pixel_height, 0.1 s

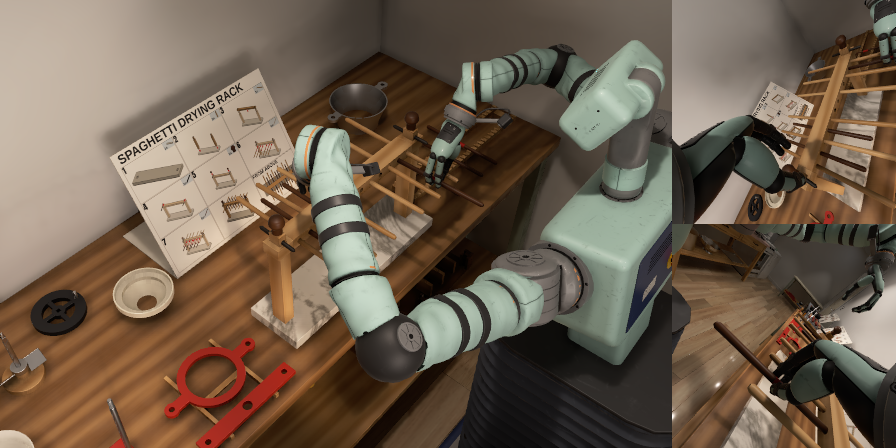R 212 1002 1099, -7 99 -9, -66 -11 -74, 5, tips 12 34 104, 19 51 107, 4 51 107. L -35 864 901, 0 100 0, 33 0 -94, 35, tips 12 -16 105, 18 -63 105, 4 -63 105. Base. Camera 1250, 0 72 70, 100 -1 0

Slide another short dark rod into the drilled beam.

R436176247501500501495t500509497i500496499m500495498 L311196386500500500499t500501500i500499500m499500501
